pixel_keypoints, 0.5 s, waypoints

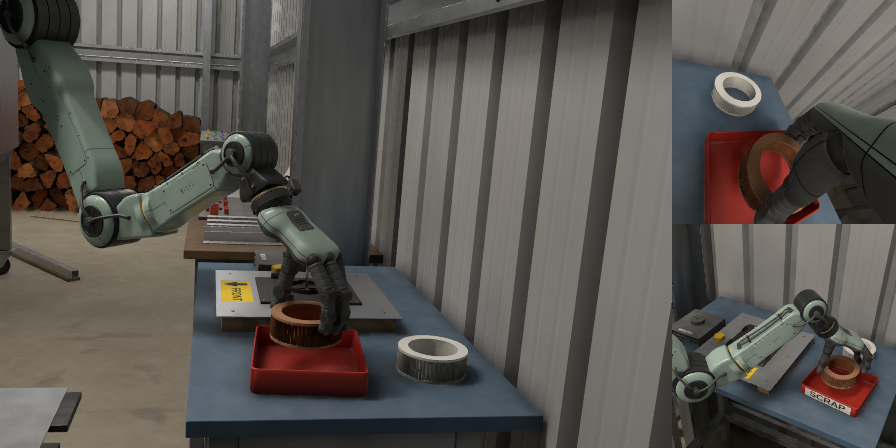R -43 134 1100, -7 98 19, 79 17 -59, 108, tips 19 -7 149, 27 120 151, 5 119 150, -16 117 146. Base. Camera 401, 7 -98 -18

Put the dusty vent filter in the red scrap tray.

R475564511444660507498689513t500501500i500499500r500500500 B500500500
